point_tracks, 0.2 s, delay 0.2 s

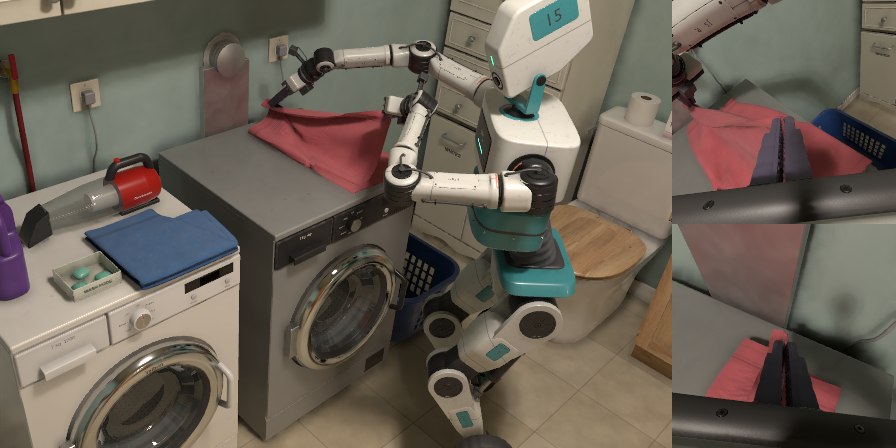R -205 -402 2333, -66 38 65, 48 -45 75, 5. L 160 -330 2124, -28 -5 96, 95 16 28, 4. Base. Camera 1937, 8 -83 -56
0: (295.2, 82.4, 2.255)
1: (270.6, 102.4, 2.323)
2: (274.8, 99.9, 2.342)
10: (403.0, 108.8, 2.009)
11: (391.9, 113.7, 2.127)
12: (384.5, 112.1, 2.120)
base: (0.000, 0.000, 0.000)

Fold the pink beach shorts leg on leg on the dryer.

0: (298.7, 85.7, 2.273)
1: (275.6, 105.5, 2.348)
2: (279.8, 103.3, 2.364)
10: (412.3, 118.4, 2.063)
11: (402.1, 123.8, 2.182)
12: (396.4, 121.1, 2.178)
